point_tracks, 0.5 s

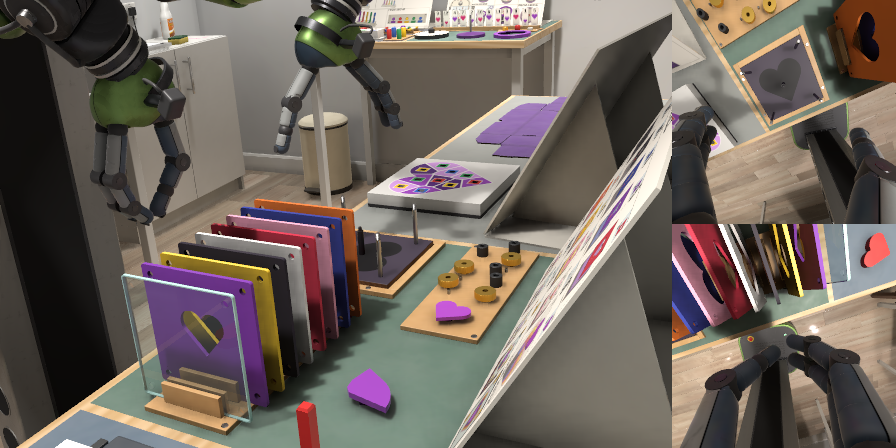R -198 -19 788, 4 95 31, -67 25 -70, 6, tips 0 -12 145, 12 11 147, -12 11 147. L 4 -119 972, 10 93 34, -87 25 -42, 126, tips 0 82 142, 12 -81 143, -12 -81 143. Base. Camera 414, -8 -93 -36
0: (132.6, 89.7, 0.751)
1: (157.1, 201.6, 0.797)
2: (136.1, 207.5, 0.779)
3: (0.000, -0.012, 0.145)
4: (0.012, 0.011, 0.147)
5: (-0.012, 0.011, 0.147)
10: (327.9, 36.5, 0.930)
11: (287.1, 142.4, 0.941)
12: (385.2, 119.9, 1.003)
13: (0.000, 0.082, 0.142)
14: (0.012, -0.081, 0.143)
15: (-0.012, -0.081, 0.143)
base: (0.000, 0.000, 0.000)

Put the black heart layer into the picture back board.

0: (132.5, 90.0, 0.750)
1: (157.2, 201.9, 0.797)
2: (135.8, 207.9, 0.778)
3: (0.000, -0.012, 0.146)
4: (0.012, 0.012, 0.146)
5: (-0.012, 0.012, 0.146)
10: (327.9, 36.6, 0.930)
11: (287.2, 142.6, 0.940)
12: (385.3, 120.1, 1.002)
base: (0.087, -0.065, 0.195)
